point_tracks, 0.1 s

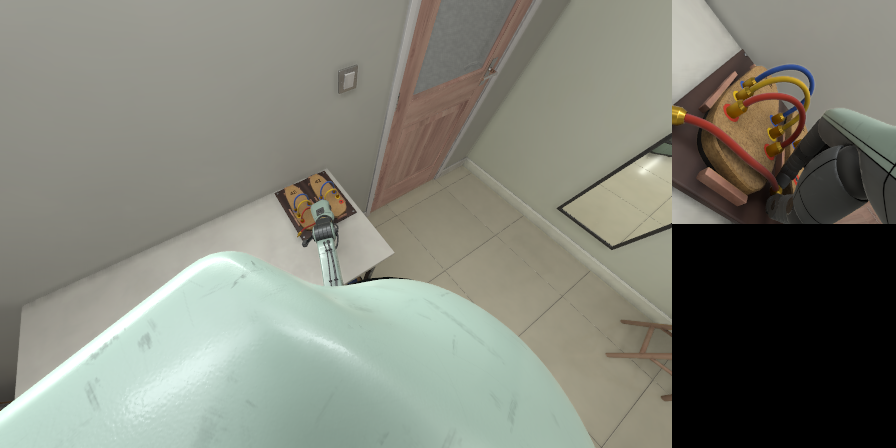R -48 -31 1018, 25 16 96, -39 -89 25, 3, tips 20 40 149, 21 70 151, 8 54 75, -14 52 67. Base. Head 43 60. Camera 1721, 0 -50 -87
0: (315.9, 210.5, 0.903)
1: (325.5, 218.4, 1.015)
2: (323.6, 214.0, 1.021)
3: (0.020, 0.040, 0.149)
4: (0.021, 0.070, 0.151)
5: (0.008, 0.054, 0.075)
6: (-0.014, 0.052, 0.067)
base: (0.000, 0.000, 0.000)
head: (0.742, 1.049)

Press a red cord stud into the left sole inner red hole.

0: (315.9, 210.5, 0.903)
1: (325.5, 218.5, 1.015)
2: (323.6, 214.0, 1.021)
3: (0.020, 0.039, 0.149)
4: (0.021, 0.071, 0.151)
